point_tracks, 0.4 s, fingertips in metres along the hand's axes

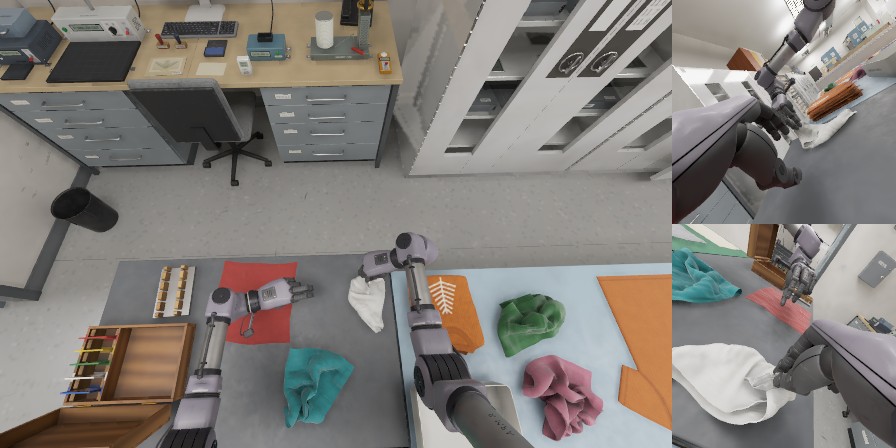R 108 182 870, -15 52 84, -99 -4 -15, 0, tips 14 37 125, 21 49 125, 5 50 126, -12 43 56, -28 40 51. L -105 228 821, 61 15 78, -74 46 49, 52, tips 15 -13 124, 24 -80 125, 5 -80 125, -11 -40 66, -27 -38 60. Base. Camera 1737, 0 -41 -91
0: (377.6, 263.6, 0.769)
1: (370.2, 277.4, 0.872)
2: (364.4, 277.4, 0.868)
3 thumb: (0.014, 0.037, 0.125)
4 index: (0.021, 0.049, 0.125)
5 middle: (0.005, 0.050, 0.126)
6 ring: (-0.012, 0.043, 0.056)
7 little: (-0.028, 0.040, 0.051)
10: (271.5, 298.1, 0.728)
11: (294.5, 298.8, 0.839)
12: (309.7, 291.4, 0.803)
13 thumb: (0.015, -0.013, 0.124)
14 index: (0.024, -0.080, 0.125)
15 middle: (0.005, -0.080, 0.125)
16 ring: (-0.011, -0.040, 0.066)
17 little: (-0.027, -0.038, 0.060)
base: (0.000, 0.000, 0.000)

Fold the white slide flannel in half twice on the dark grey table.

0: (372.4, 254.8, 0.808)
1: (368.4, 269.5, 0.910)
2: (362.7, 269.5, 0.908)
3 thumb: (0.018, 0.068, 0.112)
4 index: (0.020, 0.035, 0.120)
5 middle: (0.005, 0.036, 0.118)
6 ring: (-0.012, 0.044, 0.056)
7 little: (-0.027, 0.040, 0.051)
10: (271.4, 298.0, 0.728)
11: (294.4, 298.7, 0.839)
12: (309.8, 291.3, 0.803)
14 index: (0.023, -0.080, 0.125)
16 ring: (-0.011, -0.040, 0.067)
17 little: (-0.027, -0.037, 0.060)
